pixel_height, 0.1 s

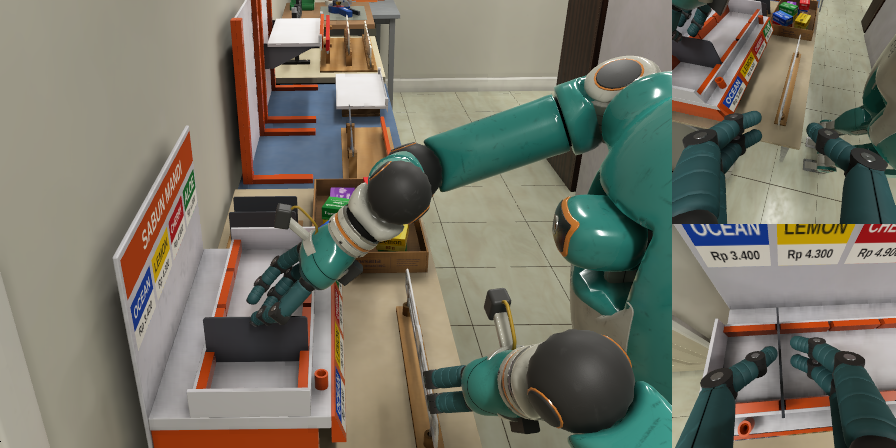R -97 492 705, -71 70 6, 3 -6 100, 13, tips 0 -16 145, 12 15 146, -12 15 146. L 139 480 547, -13 66 74, 98 -1 18, 49, tips 0 34 146, 12 -33 147, -12 -33 147. Base. Camera 683, 0 47 88, 100 1 0

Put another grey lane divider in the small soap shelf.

R264284208500500500510t500493500i500507500m500507500 L473383203500500500501t500501500i500499500m500499500 B500500500
